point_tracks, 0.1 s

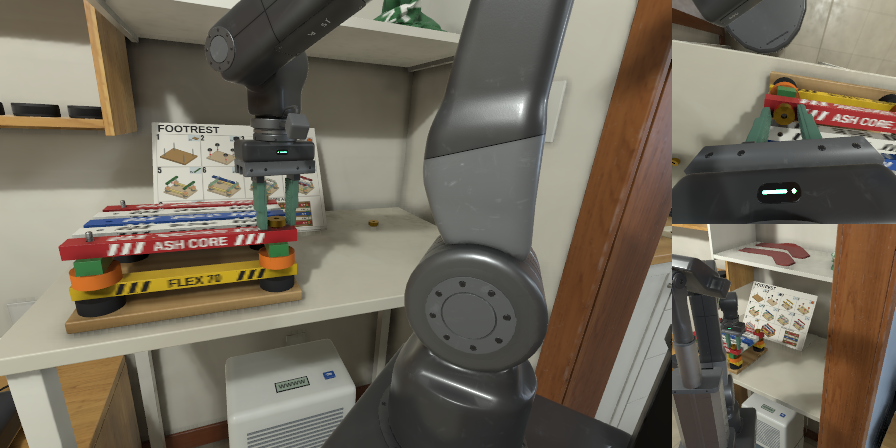R -94 -8 513, -4 95 30, -83 14 -54, 38. Base. Camera 286, 4 -95 -30
0: (274.4, 140.2, 0.477)
1: (292.1, 215.7, 0.529)
2: (258.2, 220.3, 0.498)
base: (0.000, 0.000, 0.000)

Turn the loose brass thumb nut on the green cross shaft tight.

0: (274.3, 139.6, 0.477)
1: (281.4, 216.7, 0.519)
2: (269.6, 218.2, 0.508)
